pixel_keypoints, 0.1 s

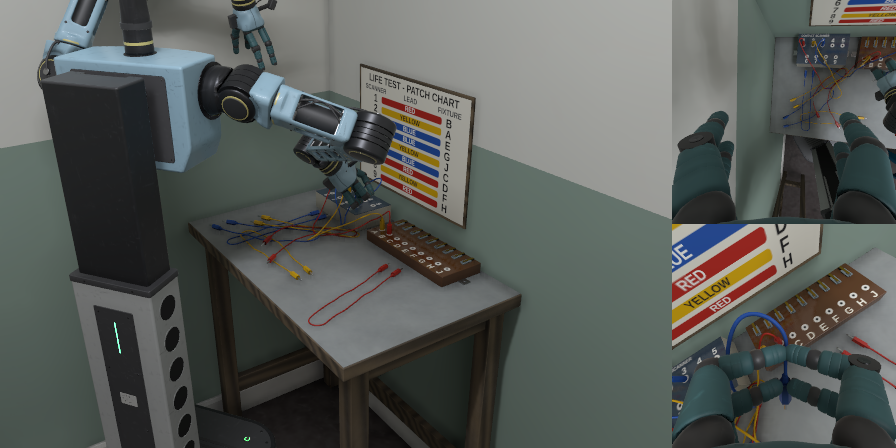R 88 -67 1762, 68 56 47, 4 61 -79, 0, tips 19 -4 110, 19 7 110, -19 10 108, -19 -9 108. L -215 -446 1765, 11 75 66, 59 48 -64, 112, tips 19 66 131, 19 -66 131, -19 -66 131, -19 66 131. Base. Camera 853, -2 -90 -43

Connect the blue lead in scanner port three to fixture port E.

R513439488553454482554461483t500505496i500491494m500495497r500505497 L409182500 B500500500
